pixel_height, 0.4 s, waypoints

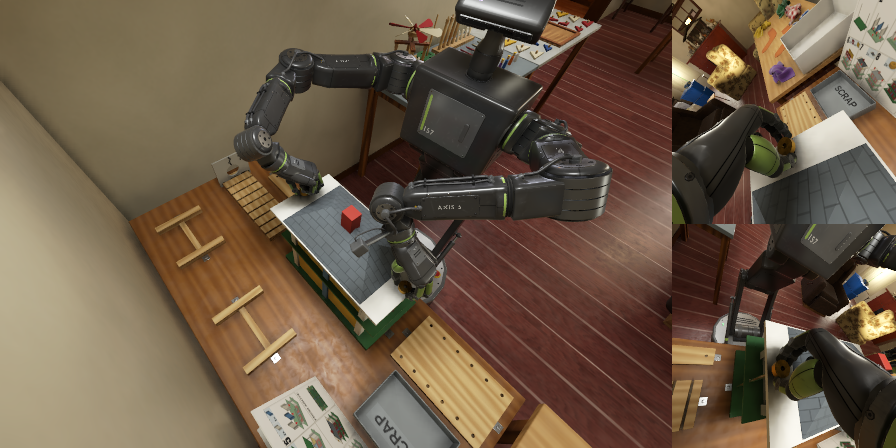R -66 638 558, -1 100 1, 97 0 23, 21, tips 14 30 124, 24 67 125, 6 65 125, -10 40 64, -21 40 58. L 180 638 276, 0 100 0, -70 0 71, 22, tips 16 -28 124, 24 -65 125, 6 -65 125, -10 -40 64, -21 -39 58. Base. Camera 939, 3 82 57, 100 -4 0

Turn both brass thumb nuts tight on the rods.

R303189301499597501484t503514496i499490498m500493498r500500495l500500496 L404286301500601500484t499486496i499507499m500507498r500500497l500500496 B500500500
